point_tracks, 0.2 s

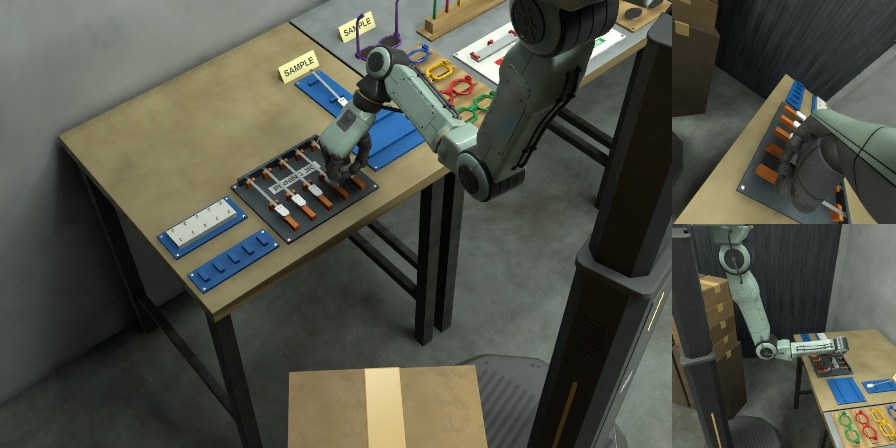R 28 -105 1812, 6 65 76, -82 46 -33, 0, tips 22 47 128, 25 64 130, 9 53 81, -13 49 73. Base. Camera 1324, -5 -66 -75
0: (345.1, 134.2, 1.721)
1: (351.5, 172.5, 1.815)
2: (344.0, 176.5, 1.809)
3: (0.022, 0.047, 0.128)
4: (0.025, 0.064, 0.130)
5: (0.009, 0.053, 0.081)
6: (-0.013, 0.049, 0.073)
base: (0.000, 0.000, 0.000)

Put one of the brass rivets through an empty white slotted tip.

0: (326.7, 137.5, 1.713)
1: (335.2, 175.5, 1.807)
2: (325.5, 180.1, 1.800)
3: (0.022, 0.040, 0.128)
4: (0.024, 0.073, 0.130)
5: (0.008, 0.054, 0.086)
6: (-0.013, 0.049, 0.079)
